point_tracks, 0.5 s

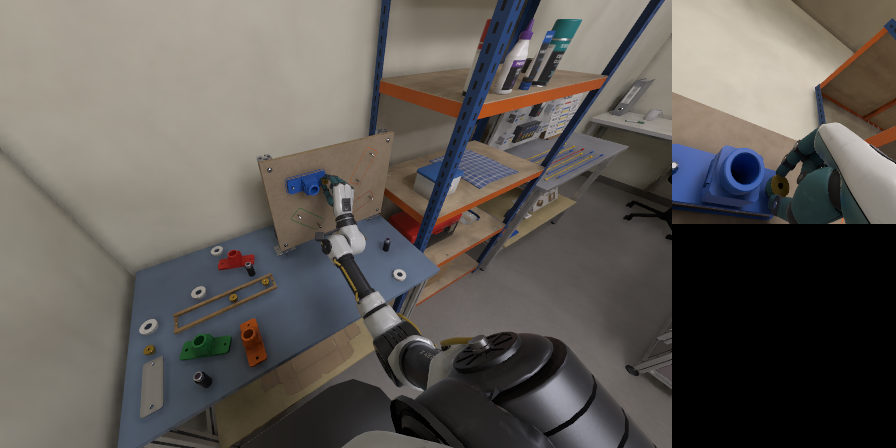R -35 -138 746, -49 -59 64, 27 -80 -53, 9, tips 12 30 125, 17 63 125, 7 45 70, -10 42 62, -22 41 56. Base. Head -30 42. Camera 1544, 0 -74 -67
0: (343.1, 200.3, 0.669)
1: (323.5, 185.3, 0.754)
2: (325.6, 177.5, 0.738)
3: (0.012, 0.030, 0.125)
4: (0.017, 0.063, 0.125)
5: (0.007, 0.045, 0.070)
6: (-0.010, 0.042, 0.062)
7: (-0.022, 0.041, 0.056)
base: (0.000, 0.000, 0.000)
head: (-0.521, 0.732)

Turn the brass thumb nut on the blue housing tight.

0: (343.1, 200.3, 0.669)
1: (323.2, 186.4, 0.755)
2: (325.9, 176.6, 0.736)
3: (0.011, 0.026, 0.124)
4: (0.020, 0.069, 0.125)
5: (0.007, 0.045, 0.069)
6: (-0.010, 0.042, 0.063)
7: (-0.021, 0.041, 0.056)
